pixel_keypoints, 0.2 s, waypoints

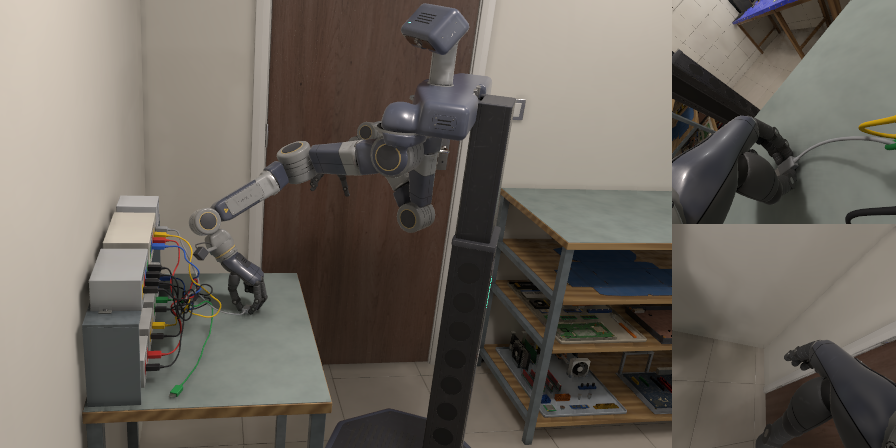R -20 -111 2239, -8 93 36, -95 -18 26, 96, tips 15 -12 123, 21 106 124, 4 106 125, -13 107 122, -28 104 102. L -226 208 1699, -7 93 36, -98 -13 14, 12, tips 16 -35 122, 23 -63 124, 6 -62 124, -10 -40 64, -21 -39 57. Base. Camera 834, 8 -93 -36

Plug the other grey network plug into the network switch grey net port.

R496396500 L411555499401619500417622499t499508502i501497501m500495502r500500502l500500502
